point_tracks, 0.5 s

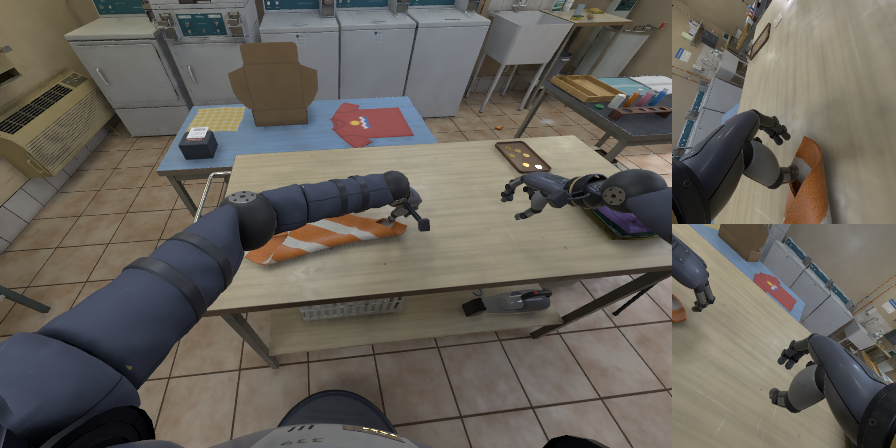R 451 -45 634, -3 50 87, -18 -86 48, 39, tips 15 20 124, 23 73 125, 6 74 125, -10 40 66, -21 39 59. L 187 -24 748, -15 46 88, -81 45 -37, 40, tips 15 -19 124, 24 -74 126, 6 -74 125, -10 -40 66, -21 -39 59. Base. Head 3 50. Camera 1470, 0 -64 -77
0: (549.8, 173.6, 0.530)
1: (519.2, 215.0, 0.620)
2: (507.0, 195.9, 0.649)
3: (0.015, 0.020, 0.124)
4: (0.023, 0.073, 0.125)
5: (0.006, 0.074, 0.125)
6: (-0.010, 0.040, 0.066)
7: (-0.021, 0.039, 0.059)
10: (414.8, 192.1, 0.643)
11: (390.3, 219.3, 0.737)
12: (404.7, 210.6, 0.759)
13: (0.015, -0.019, 0.124)
14: (0.024, -0.074, 0.126)
15: (0.006, -0.074, 0.125)
16: (-0.010, -0.040, 0.066)
17: (-0.021, -0.039, 0.059)
base: (0.000, 0.000, 0.000)
head: (0.054, 0.874)

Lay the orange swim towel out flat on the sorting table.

4: (0.023, 0.074, 0.125)
6: (-0.010, 0.041, 0.066)
10: (414.8, 189.5, 0.633)
11: (389.9, 217.5, 0.726)
12: (404.5, 208.8, 0.749)
13: (0.015, -0.020, 0.124)
14: (0.024, -0.074, 0.125)
16: (-0.010, -0.040, 0.065)
